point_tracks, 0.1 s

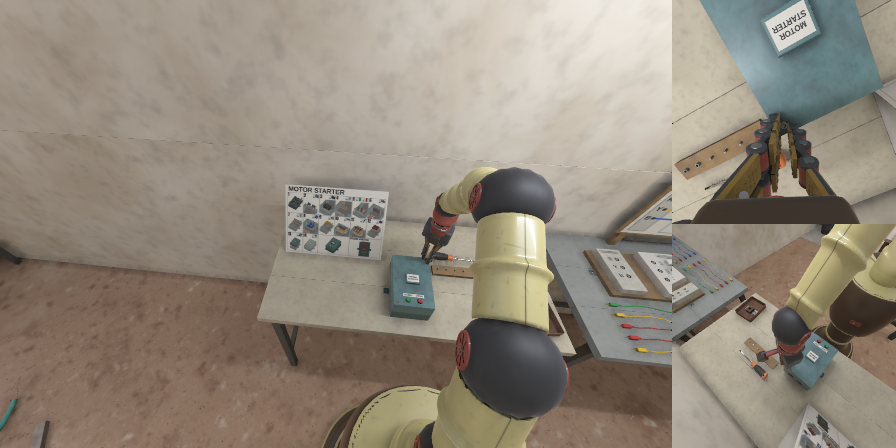R 351 125 1027, 0 67 74, -85 -39 36, 8. Base. Camera 972, 0 -67 -75
0: (434.7, 235.6, 0.938)
1: (429.7, 257.0, 1.022)
2: (422.6, 253.8, 1.032)
base: (0.000, 0.000, 0.000)

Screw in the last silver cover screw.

0: (435.1, 235.9, 0.937)
1: (428.7, 256.9, 1.022)
2: (424.0, 254.2, 1.031)
